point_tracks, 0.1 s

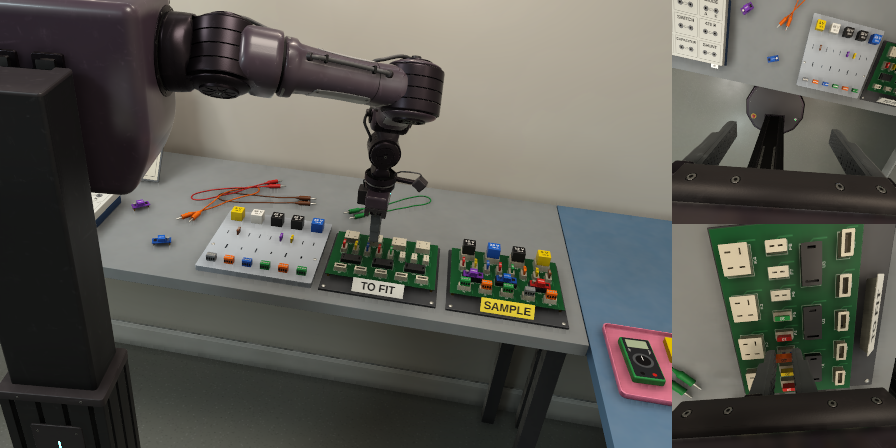R 88 21 1441, -6 85 52, -18 50 -85, 18. L -332 -266 1177, -6 85 52, 100 8 -1, 110. Base. Camera 824, 6 -85 -52
0: (378.8, 185.4, 1.379)
1: (374.9, 228.0, 1.458)
2: (372.8, 236.7, 1.425)
10: (149.2, 12.7, 1.114)
11: (190.1, 81.9, 1.176)
12: (120.1, 76.4, 1.177)
base: (0.000, 0.000, 0.000)

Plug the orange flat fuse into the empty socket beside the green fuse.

0: (399.5, 189.5, 1.373)
1: (394.2, 234.0, 1.444)
2: (393.3, 238.6, 1.427)
10: (149.3, 12.7, 1.114)
11: (190.1, 81.9, 1.176)
12: (120.2, 76.4, 1.177)
